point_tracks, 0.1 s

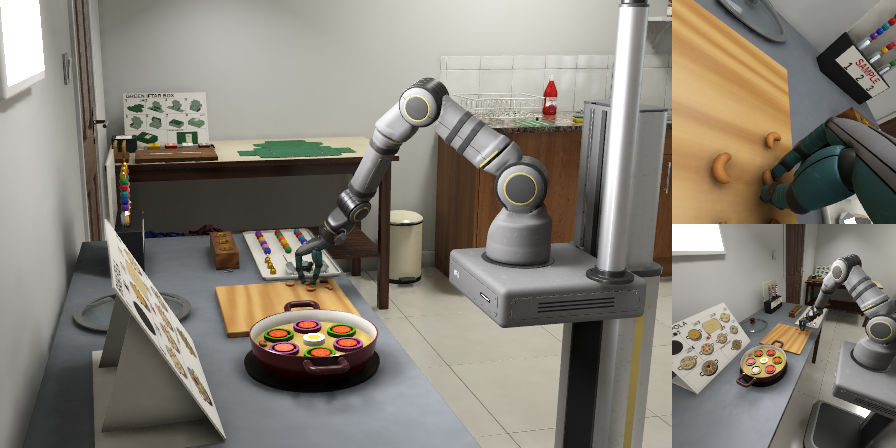R -66 133 1930, -1 97 24, -96 -8 27, 3, tips 13 28 105, 13 51 107, 5 36 63. Base. Camera 1424, 0 -97 -24
0: (307.6, 229.9, 1.900)
1: (312.2, 279.0, 1.926)
2: (302.9, 278.1, 1.933)
3: (0.013, 0.028, 0.105)
4: (0.013, 0.051, 0.107)
5: (0.005, 0.036, 0.063)
base: (0.000, 0.000, 0.000)

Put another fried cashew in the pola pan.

0: (307.1, 223.6, 1.895)
1: (311.6, 272.9, 1.921)
2: (303.4, 272.2, 1.926)
3: (0.013, 0.030, 0.104)
4: (0.013, 0.050, 0.105)
5: (0.005, 0.036, 0.060)
